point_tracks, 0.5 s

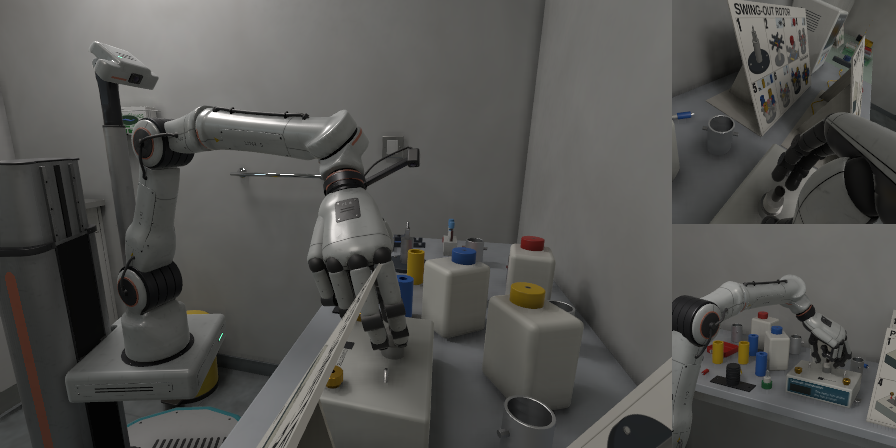R 73 136 494, 26 95 20, -11 23 -97, 42, tips 22 35 176, 34 98 178, 9 99 177, -14 57 93, -30 56 84. Base. Camera 1224, 0 -97 -23
0: (367.1, 240.1, 0.471)
1: (387.2, 310.4, 0.524)
2: (388.6, 332.8, 0.464)
3: (0.022, 0.035, 0.176)
4: (0.034, 0.098, 0.178)
5: (0.009, 0.099, 0.177)
6: (-0.014, 0.057, 0.093)
7: (-0.030, 0.056, 0.084)
base: (0.000, 0.000, 0.000)

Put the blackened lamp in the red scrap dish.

0: (368.9, 247.7, 0.473)
1: (388.8, 317.0, 0.526)
2: (390.3, 340.0, 0.466)
3: (0.022, 0.035, 0.177)
4: (0.034, 0.099, 0.178)
5: (0.009, 0.098, 0.178)
6: (-0.014, 0.057, 0.094)
7: (-0.030, 0.056, 0.085)
